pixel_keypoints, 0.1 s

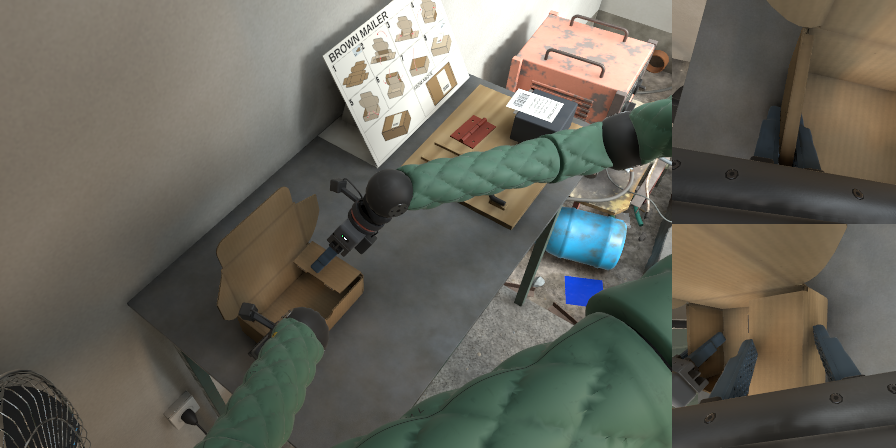R -21 69 1172, -57 60 56, 41 -38 83, 59. L -136 233 1126, -39 26 88, 64 -62 46, 10. Camera 1041, -6 -61 -79

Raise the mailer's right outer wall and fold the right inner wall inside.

R521514492478572511495543500 L451674509434673507426686509
